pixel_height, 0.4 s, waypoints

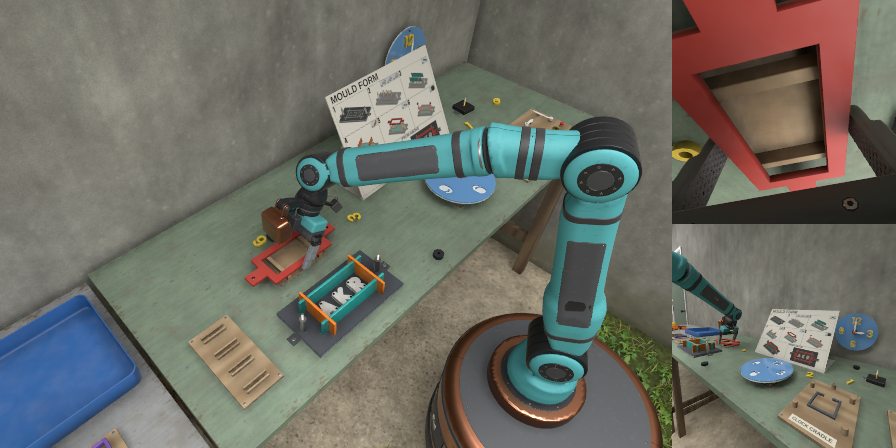R -98 885 750, -30 91 -29, 70 0 -72, 98. Camera 910, 1 72 69, 100 -1 0

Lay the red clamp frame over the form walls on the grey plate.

R292248039500502499487
